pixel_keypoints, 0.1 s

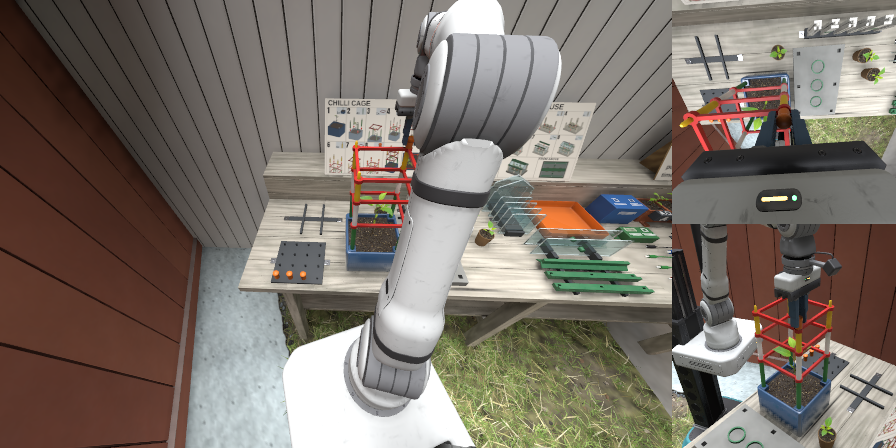R 208 -234 623, 0 67 74, 100 1 -1, 20. Base. Head -18 48. Camera 735, 0 -67 -74

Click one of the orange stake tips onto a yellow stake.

R585303506563374504583375504 E501500
